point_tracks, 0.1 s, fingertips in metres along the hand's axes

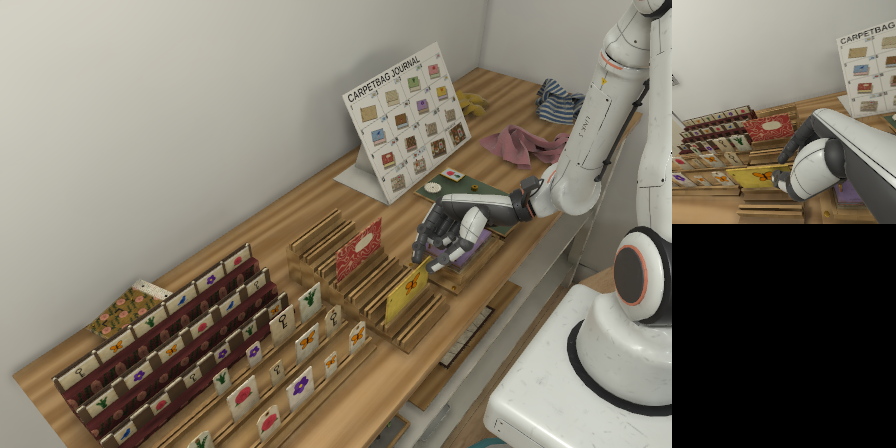R 177 69 1018, -59 80 4, -62 -49 62, 3, tips 22 48 176, 22 84 178, 9 62 105, -14 57 94, -30 55 84. Base. Camera 1634, -3 -76 -65
0: (462.4, 209.1, 1.013)
1: (429.9, 261.6, 1.011)
2: (421.3, 255.3, 1.025)
3 thumb: (0.022, 0.048, 0.176)
4 index: (0.022, 0.084, 0.178)
5 middle: (0.009, 0.062, 0.105)
6 ring: (-0.014, 0.057, 0.094)
7 little: (-0.030, 0.055, 0.084)
base: (0.000, 0.000, 0.000)

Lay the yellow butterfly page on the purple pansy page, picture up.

0: (462.4, 211.0, 1.017)
1: (430.1, 263.4, 1.015)
2: (421.4, 257.0, 1.029)
5 middle: (0.008, 0.062, 0.105)
7 little: (-0.030, 0.056, 0.084)
